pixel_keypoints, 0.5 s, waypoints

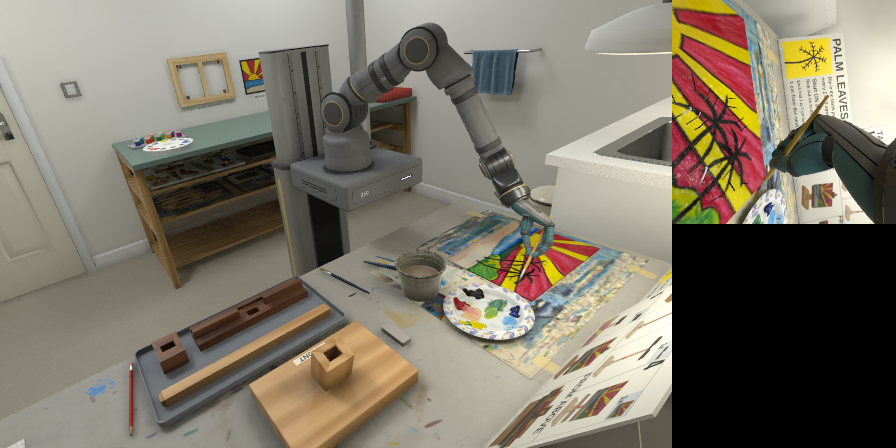R 440 62 848, -16 99 5, 85 17 -51, 0, tips 13 35 105, 17 44 105, 3 46 106. Base. Camera 551, -10 -89 -45

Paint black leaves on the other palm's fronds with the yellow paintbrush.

R675471485658549490666552488t499505498i500498499m501495497 B500500500
